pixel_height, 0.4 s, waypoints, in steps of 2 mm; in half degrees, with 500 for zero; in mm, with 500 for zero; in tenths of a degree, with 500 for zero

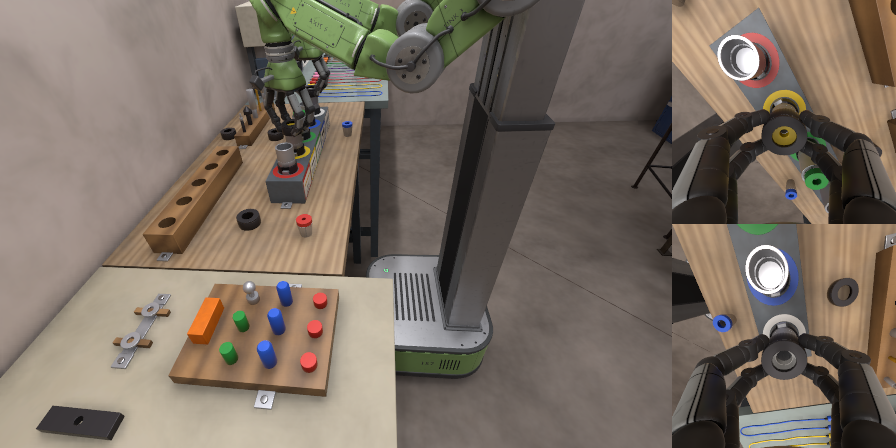R -99 314 1018, 0 100 0, -96 0 27, 31, tips 19 -24 146, 18 24 146, -18 24 146, -18 -23 146. L -128 314 755, 0 100 0, -79 0 62, 32, tips 19 24 146, 18 -24 146, -18 -22 146, -18 23 146. Base. Camera 1304, -5 64 77, 100 7 0

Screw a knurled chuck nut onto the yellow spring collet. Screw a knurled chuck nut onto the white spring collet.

R310090495500548500485t499515495i501478492m501479493r501520493 L291126495500548500485t500485494i503522492m502521492r503480493 B500500500
